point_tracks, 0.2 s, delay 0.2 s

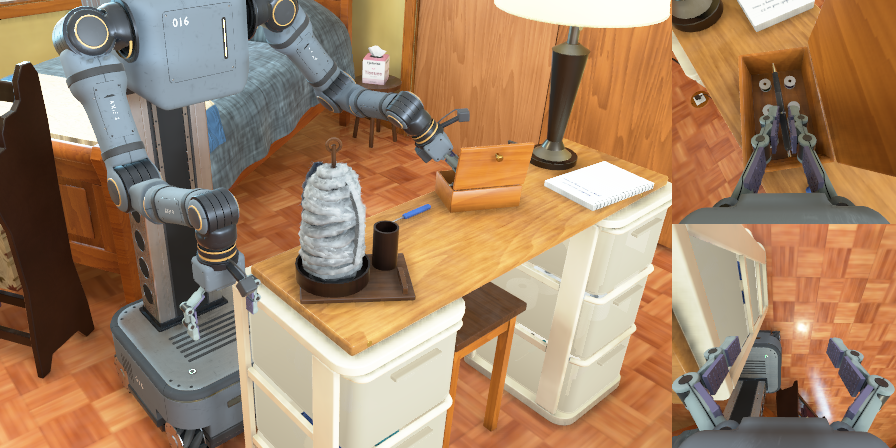R -199 177 1211, -1 86 51, -78 31 -55, 106. L 306 -111 1583, 68 60 42, 8 51 -86, 12. Camera 1462, 1 -86 -51
0: (217.9, 266.5, 1.151)
1: (252.9, 309.2, 1.246)
2: (191.2, 337.0, 1.177)
10: (434.7, 141.3, 1.533)
11: (468.6, 178.0, 1.570)
12: (465.2, 171.9, 1.597)

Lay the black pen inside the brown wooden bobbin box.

0: (218.0, 266.6, 1.151)
1: (253.0, 309.3, 1.246)
2: (191.4, 337.1, 1.177)
10: (433.5, 153.8, 1.549)
11: (466.5, 188.8, 1.590)
12: (464.5, 184.9, 1.607)
